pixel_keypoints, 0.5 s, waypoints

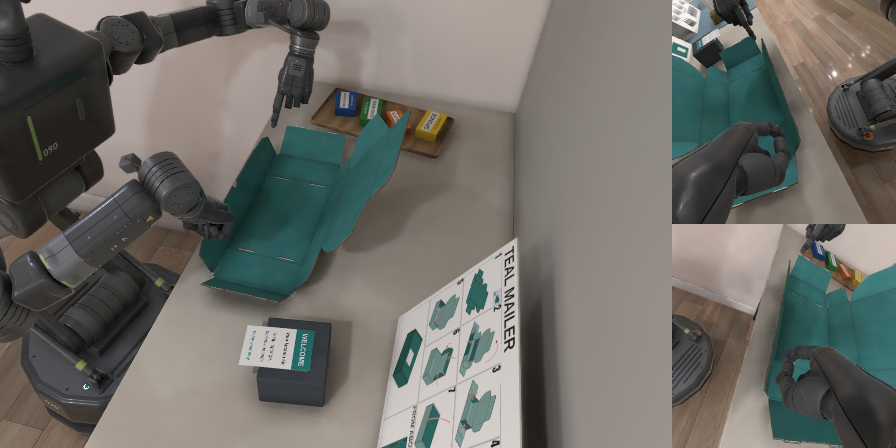R -254 36 1034, -23 77 59, 50 -43 75, 0, tips 33 78 94, 29 110 121, 6 40 64, -10 38 59, -22 38 55. L -124 -286 1350, -19 49 85, 13 -85 51, 0, tips 32 -78 95, 29 -110 122, 5 -40 64, -10 -38 59, -22 -37 54. Base. Camera 1674, 4 -70 -71

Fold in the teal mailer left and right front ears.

R367510507348591492354584494t500500500i500500501m500500500r500500501l500500500 L451298540446337540444346542t500500500i500499500m500500500r500500500l500500500 B501500500
